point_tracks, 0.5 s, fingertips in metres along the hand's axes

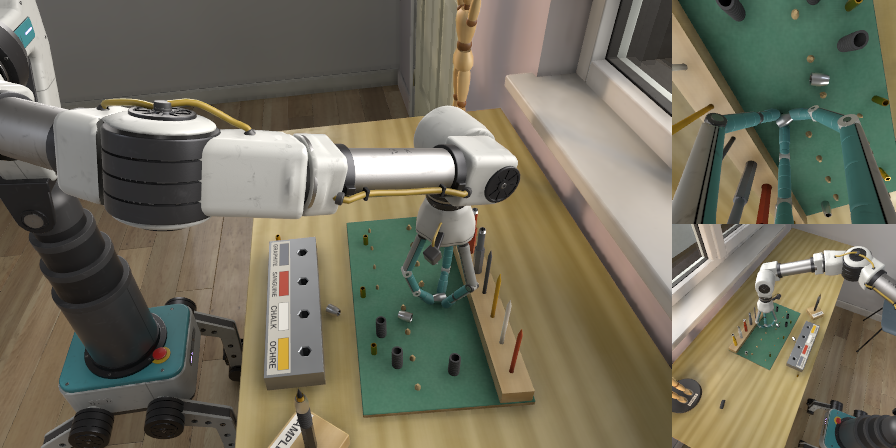R 168 118 842, 8 76 65, -62 -48 63, 14, tips 0 -13 200, 11 7 199, -12 8 200. Base. Camera 1411, -8 -76 -65
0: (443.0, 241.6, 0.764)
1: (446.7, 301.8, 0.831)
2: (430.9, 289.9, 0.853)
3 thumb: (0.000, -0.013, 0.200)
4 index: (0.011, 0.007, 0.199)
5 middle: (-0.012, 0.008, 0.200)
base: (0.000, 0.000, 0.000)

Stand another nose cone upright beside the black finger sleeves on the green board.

0: (436.9, 256.4, 0.704)
1: (439.4, 302.8, 0.794)
2: (435.0, 291.5, 0.806)
3 thumb: (0.000, -0.006, 0.197)
4 index: (0.003, 0.002, 0.197)
5 middle: (-0.003, 0.001, 0.196)
